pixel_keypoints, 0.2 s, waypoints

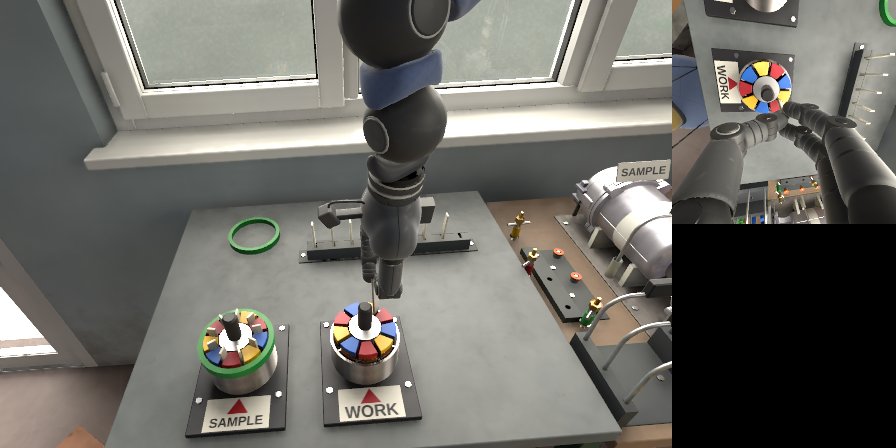R 65 75 569, 0 65 76, -6 -76 65, 0, tips 0 -6 175, 15 7 178, -15 3 175. Base. Camera 593, -4 -77 -63

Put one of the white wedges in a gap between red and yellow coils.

R556497521546588513545571513t500518491i500480490m500489494 B500500500
